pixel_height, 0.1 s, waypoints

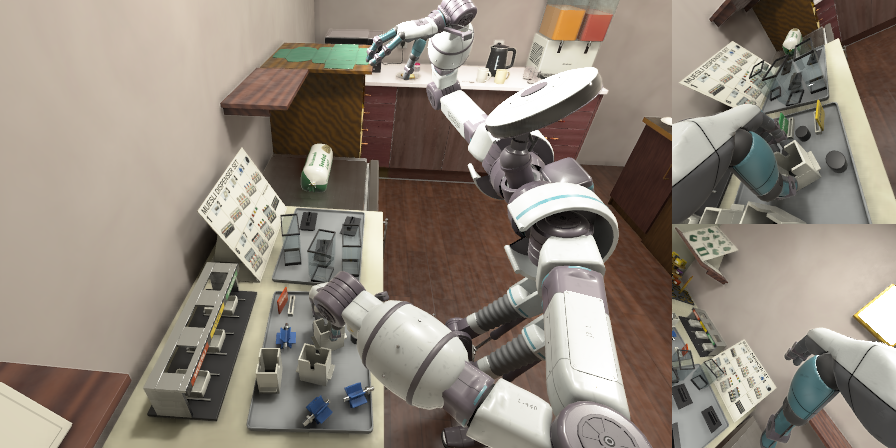R 170 300 1223, -48 88 5, -81 -42 -40, 119, tips 21 -14 152, 30 130 154, 6 130 155. L -14 779 627, 0 100 0, 40 1 -91, 48, tips 22 -24 153, 34 -92 155, 9 -92 155. Base. Camera 867, 0 59 81, 100 -1 0

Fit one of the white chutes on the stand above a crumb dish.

R389066567i500500500m500500500 L327324085500501499487t500497500i500505500m500505500 B500500500
